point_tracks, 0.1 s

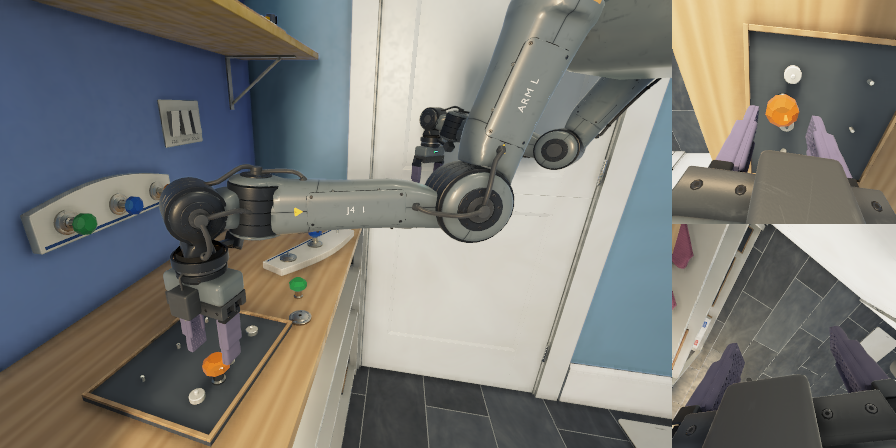R 310 -142 1094, -2 94 35, 83 -18 53, 94. L -178 177 465, -2 93 35, -93 -15 35, 53. Base. Camera 405, 2 -94 -35
0: (429.4, 145.9, 1.052)
1: (413.6, 183.6, 1.064)
2: (436.1, 179.7, 1.125)
10: (203.0, 272.2, 0.423)
11: (194.1, 337.5, 0.478)
12: (233.9, 351.8, 0.452)
base: (0.000, 0.000, 0.000)

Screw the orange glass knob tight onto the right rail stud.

0: (429.3, 145.9, 1.052)
1: (413.5, 183.5, 1.064)
2: (436.0, 179.7, 1.125)
10: (203.5, 280.4, 0.426)
11: (195.1, 344.0, 0.482)
12: (233.7, 359.3, 0.455)
